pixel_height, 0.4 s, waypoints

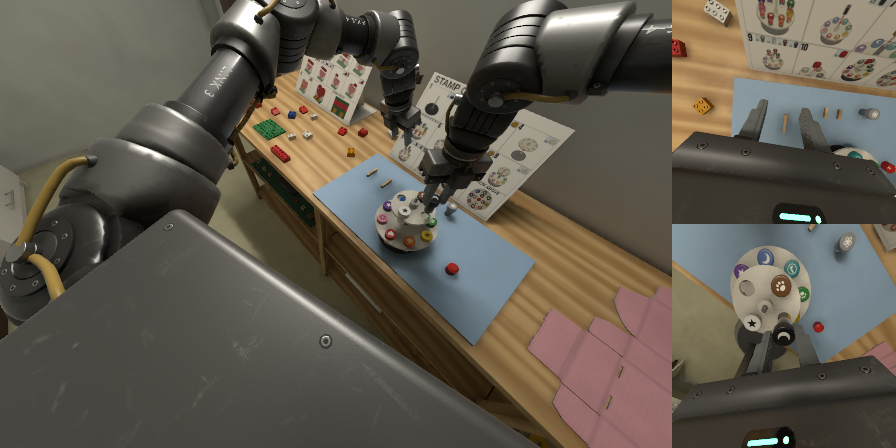R 223 386 329, 0 100 0, 100 0 9, 29. L 204 427 613, 31 93 22, 57 0 -82, 45. Camera 596, 0 83 56, 100 0 0

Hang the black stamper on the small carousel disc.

R430204186500500500495 L401136170
